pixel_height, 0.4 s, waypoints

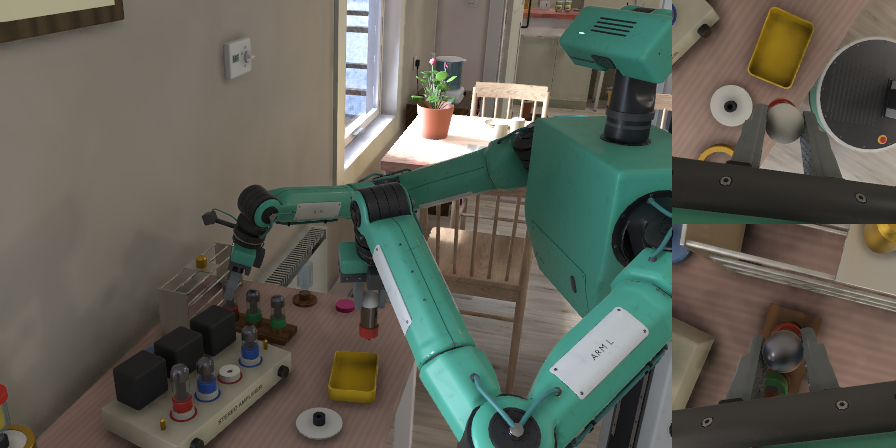R -225 719 1301, -34 94 -3, -7 1 100, 29. L 63 566 994, -4 94 35, 99 0 10, 28. Base. Camera 806, 0 40 92, 100 -1 0

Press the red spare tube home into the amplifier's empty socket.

R228288090500500500471 L369300240500500500472 B500500500
